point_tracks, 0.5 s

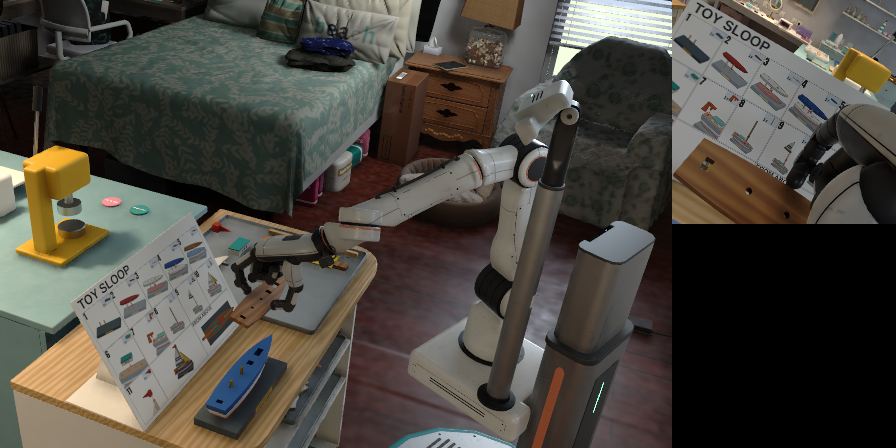R -166 168 1531, -35 85 39, -89 -44 16, 30, tips 23 31 158, 23 101 157, 9 64 89, -14 61 80, -31 60 72. Base. Camera 1070, 9 -87 -48
0: (276.2, 253.9, 1.484)
1: (268.8, 305.2, 1.527)
2: (248.7, 294.7, 1.535)
3: (0.023, 0.031, 0.158)
4: (0.023, 0.101, 0.157)
5: (0.009, 0.064, 0.089)
6: (-0.014, 0.061, 0.080)
7: (-0.031, 0.060, 0.072)
base: (0.000, 0.000, 0.000)

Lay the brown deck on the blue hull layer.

0: (246.9, 296.5, 1.406)
1: (250.9, 347.8, 1.454)
2: (235.7, 342.6, 1.463)
3: (0.023, 0.041, 0.155)
4: (0.024, 0.092, 0.154)
